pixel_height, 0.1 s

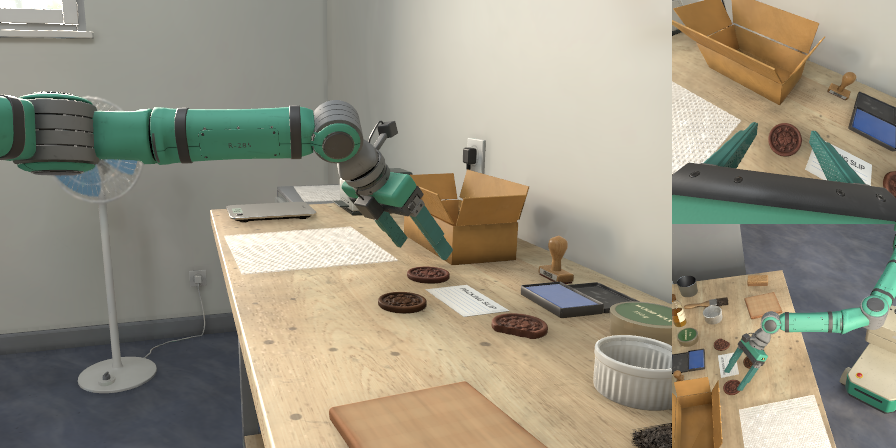R 146 261 1002, 53 74 42, 62 0 -79, 96. Camera 323, 0 22 98, 100 1 0

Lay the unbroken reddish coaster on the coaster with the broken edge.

R425252044501500500500
